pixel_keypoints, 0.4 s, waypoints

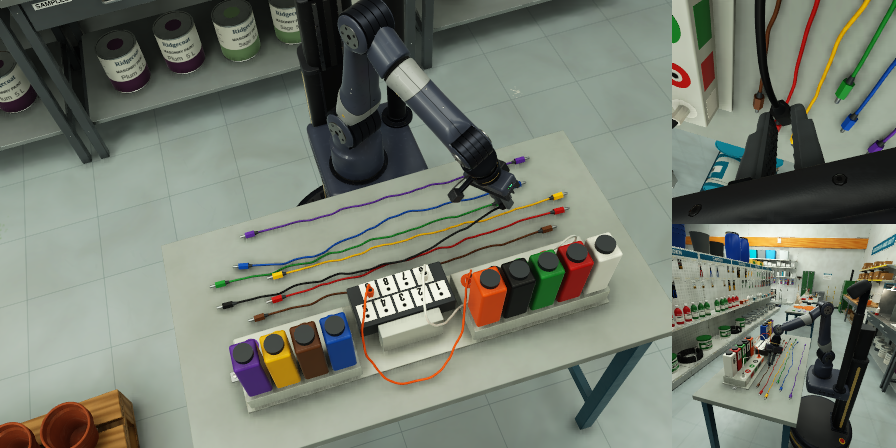R 387 -52 1573, 48 47 74, -65 -38 66, 15. Base. Camera 1443, -10 -54 -83

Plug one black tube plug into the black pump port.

R648410484664469482655468474 B500500500
